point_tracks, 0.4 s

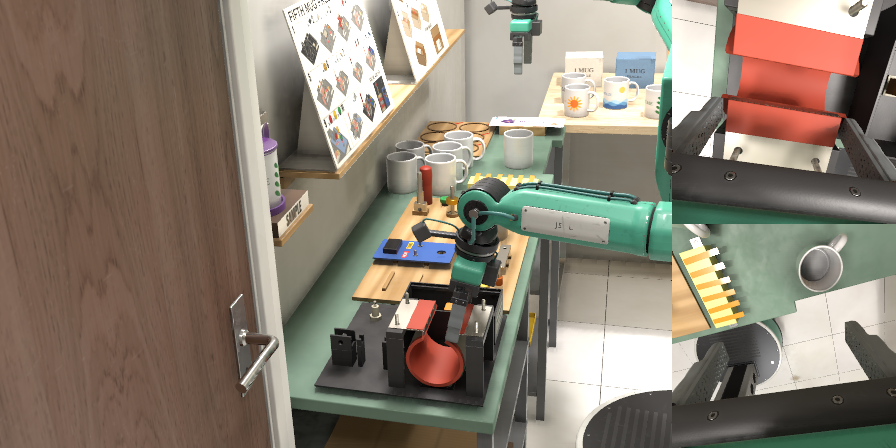R 489 -418 2265, 7 92 39, 38 -39 84, 110. L 205 153 1442, -13 89 45, 30 -39 87, 110. Base. Camera 849, -7 -92 -39
0: (522.7, 16.8, 2.218)
1: (516.8, 69.1, 2.211)
2: (527.0, 57.5, 2.320)
10: (472.9, 252.4, 1.388)
11: (465.1, 296.9, 1.498)
12: (451.2, 334.9, 1.385)
base: (0.000, 0.000, 0.000)

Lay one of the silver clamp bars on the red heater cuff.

0: (522.7, 16.8, 2.218)
1: (516.8, 69.1, 2.211)
2: (526.9, 57.5, 2.320)
10: (472.2, 246.8, 1.385)
11: (464.6, 291.8, 1.495)
12: (450.7, 329.5, 1.382)
